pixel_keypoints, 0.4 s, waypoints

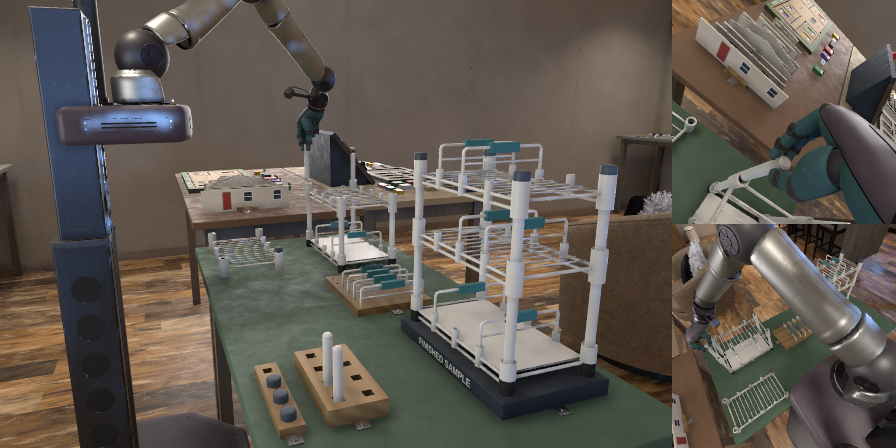R -97 -254 1688, 2 97 24, -43 -21 88, 8, tips 15 33 125, 24 55 126, 7 58 126, -10 43 56, -22 42 51. Base. Camera 481, -1 -97 -23

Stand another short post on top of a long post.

R469337503471393506469393501t501508498i499495498m499495498r500500500l500500500 B500500500
